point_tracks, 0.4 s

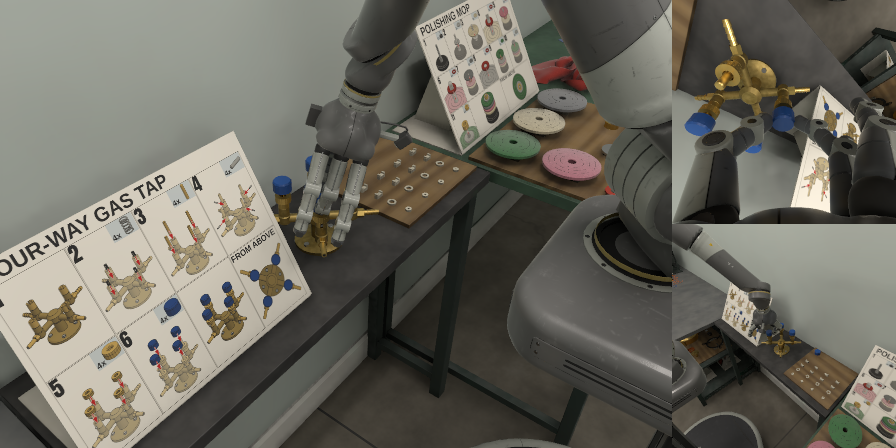R -21 -47 1016, -30 77 57, -3 59 -81, 27, tips 0 -27 175, 30 95 176, 0 23 177, -30 95 176. Base. Camera 727, 0 -79 -61
0: (344.5, 133.6, 0.947)
1: (322.9, 187.2, 1.035)
2: (321.7, 202.7, 0.997)
3: (0.000, -0.027, 0.175)
4: (0.030, 0.095, 0.176)
5: (0.000, 0.023, 0.177)
6: (-0.030, 0.095, 0.176)
base: (0.000, 0.000, 0.000)

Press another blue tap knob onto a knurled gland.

0: (344.5, 133.2, 0.948)
1: (322.9, 185.0, 1.039)
2: (321.5, 203.9, 0.993)
3: (0.000, -0.033, 0.176)
5: (0.000, 0.028, 0.178)
